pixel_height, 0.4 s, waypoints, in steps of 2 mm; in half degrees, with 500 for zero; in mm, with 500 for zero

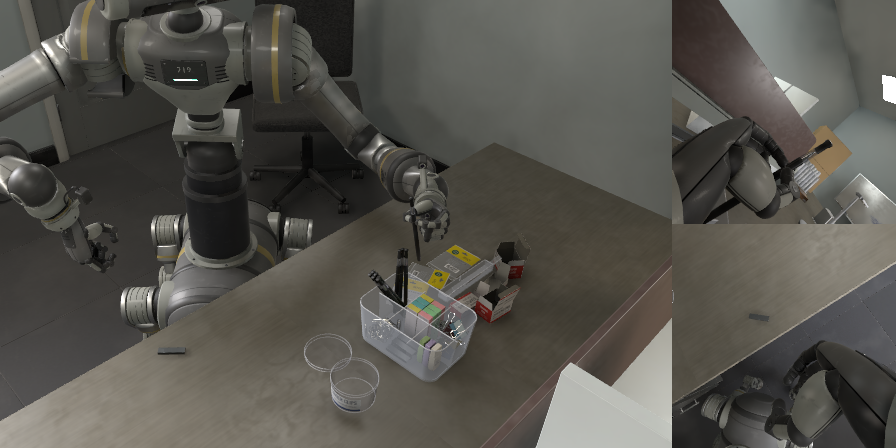R -395 777 974, 56 54 63, -10 80 -60, 10, tips 14 24 90, 14 55 92, 6 37 62, -8 34 55, -18 33 50. L 154 691 952, -72 -14 -68, -69 14 71, 0, tips 15 -31 90, 16 -46 91, 5 -38 53, -9 -36 47, -18 -35 43. Camera 1696, 1 59 81, 100 -2 0

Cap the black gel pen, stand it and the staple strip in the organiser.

R116247460500500500501t500500501i501501500m500500499r500500499l500499499 L435235487507491539500t500491495i502510493m500500500r500501500l501501501
